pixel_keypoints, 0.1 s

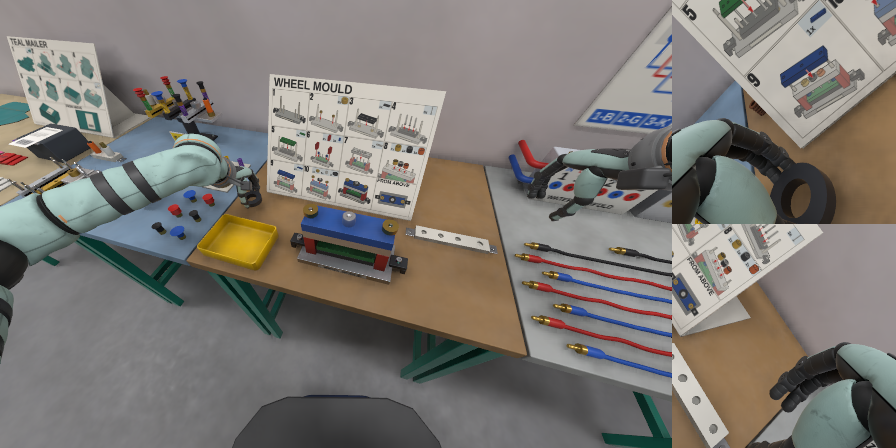R 335 -33 355, 0 64 77, 1 -77 64, 35, tips 12 15 105, 20 63 106, 5 63 105. L -228 -74 601, 0 64 77, -11 76 -64, 43, tips 13 -10 105, 20 -65 106, 5 -66 105. Base. Head 1 39. Camera 1303, 0 -64 -77

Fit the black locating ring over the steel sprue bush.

R784359498718485503700452495t500500500i500500500m500500500 L397375418410451437418432425t501483498i499510498m500509498 B500500500 E501500
